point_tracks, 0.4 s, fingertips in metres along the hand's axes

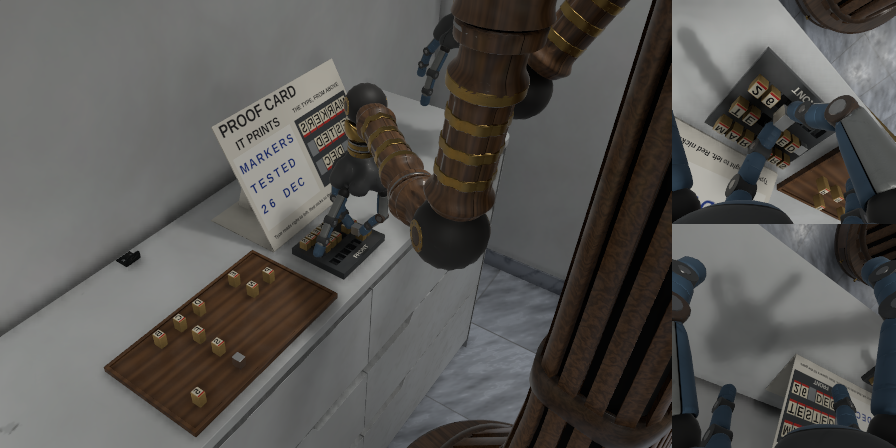R 292 -339 1567, -1 78 62, -74 41 -53, 195, tips 0 -110 179, 109 0 179, 0 109 179, -109 0 179. L 45 1 1388, -4 81 58, 81 37 -46, 17, tips 0 18 179, 137 0 164, 0 -18 179, -137 0 165. Camera 1826, 1 -78 -62
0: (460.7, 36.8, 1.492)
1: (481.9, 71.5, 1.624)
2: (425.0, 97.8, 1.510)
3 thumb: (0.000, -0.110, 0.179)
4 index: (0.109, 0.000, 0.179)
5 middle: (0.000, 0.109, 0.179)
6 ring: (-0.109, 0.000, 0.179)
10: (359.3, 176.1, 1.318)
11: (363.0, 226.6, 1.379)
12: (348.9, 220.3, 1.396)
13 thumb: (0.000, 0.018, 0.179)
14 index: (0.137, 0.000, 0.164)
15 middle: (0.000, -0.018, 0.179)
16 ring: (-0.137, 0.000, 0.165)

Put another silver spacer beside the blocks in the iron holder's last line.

0: (460.6, 36.7, 1.491)
1: (481.8, 71.4, 1.623)
2: (424.9, 97.9, 1.509)
10: (359.5, 176.6, 1.319)
11: (360.3, 225.6, 1.384)
12: (351.9, 221.8, 1.394)
13 thumb: (0.000, 0.017, 0.177)
15 middle: (0.000, -0.015, 0.178)
